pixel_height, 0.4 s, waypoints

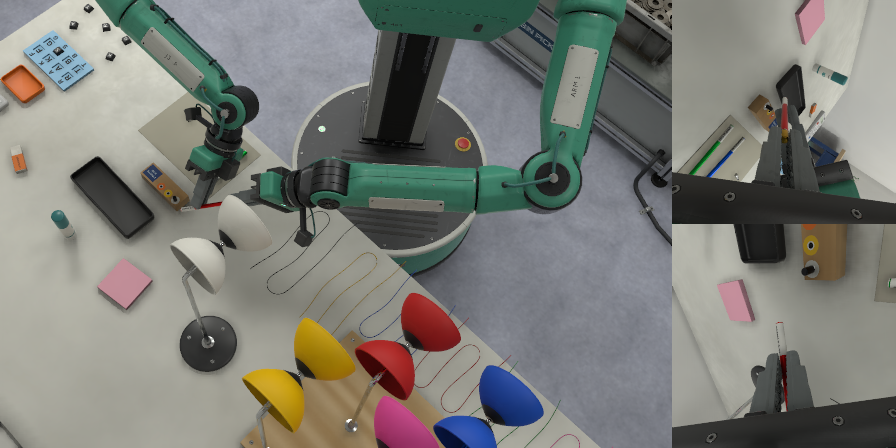R -188 1334 631, -35 75 -55, 49 65 58, 6. L -111 1292 614, -83 56 9, -56 -81 -14, 7. Camera 1437, 5 91 40, 100 -6 0

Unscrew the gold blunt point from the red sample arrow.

R198200103500500500494 L236199146593437491494
